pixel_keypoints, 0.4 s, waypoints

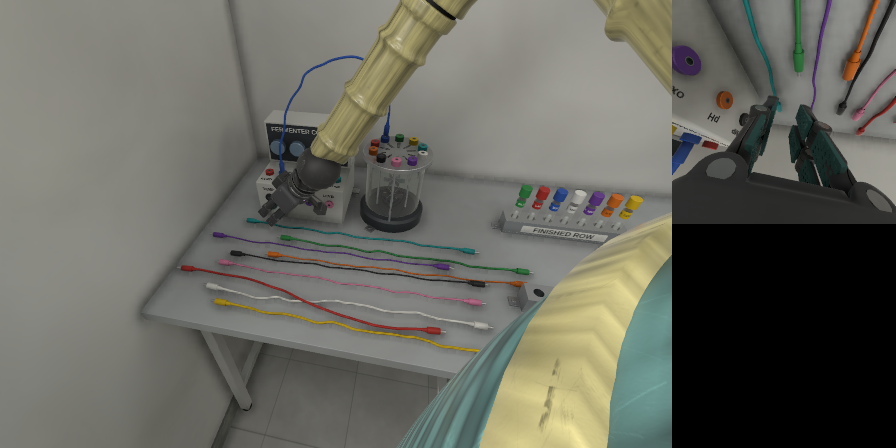R -157 -31 823, -53 35 77, -54 56 -63, 26. Base. Camera 602, -1 -75 -66

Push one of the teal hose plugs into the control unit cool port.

R457454513441471513426489505 B500500500
